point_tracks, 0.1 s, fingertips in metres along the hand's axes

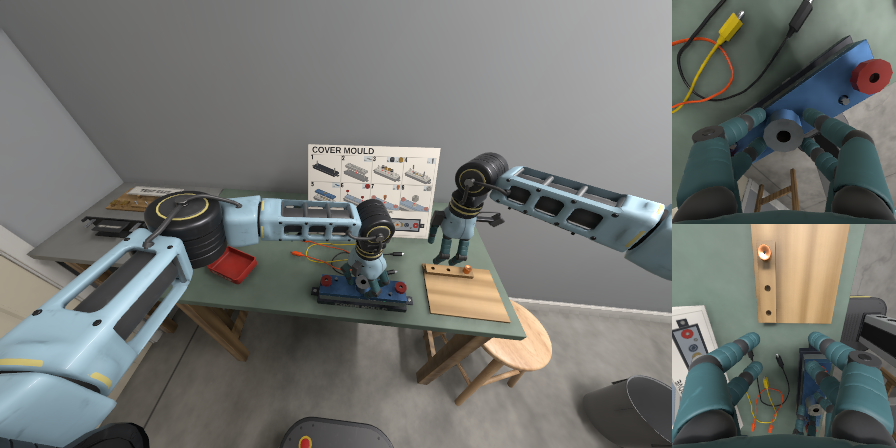R 269 66 569, 0 71 70, -10 70 -71, 49, tips 19 -33 131, 19 33 131, -19 33 131, -19 -33 131. L 71 153 584, 0 71 70, 74 48 -48, 38, tips 19 27 131, 19 -27 131, -19 -27 131, -19 27 131. Base. Camera 592, 0 -71 -70
0: (458.9, 213.9, 0.485)
1: (437.6, 238.6, 0.594)
2: (443.9, 259.9, 0.545)
3 thumb: (0.019, -0.033, 0.131)
4 index: (0.019, 0.033, 0.131)
5 middle: (-0.019, 0.033, 0.131)
6 ring: (-0.019, -0.033, 0.131)
10: (367.1, 253.5, 0.499)
11: (371.4, 288.7, 0.570)
12: (353.9, 275.4, 0.597)
13 thumb: (0.019, 0.027, 0.131)
14 index: (0.019, -0.027, 0.131)
15 middle: (-0.019, -0.027, 0.131)
16 ring: (-0.019, 0.027, 0.131)
base: (0.000, 0.000, 0.000)

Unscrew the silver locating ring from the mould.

0: (458.8, 213.8, 0.485)
1: (437.5, 238.6, 0.594)
2: (443.8, 259.9, 0.545)
10: (367.0, 253.5, 0.499)
11: (364.6, 292.1, 0.563)
12: (360.5, 272.4, 0.604)
13 thumb: (0.019, 0.028, 0.131)
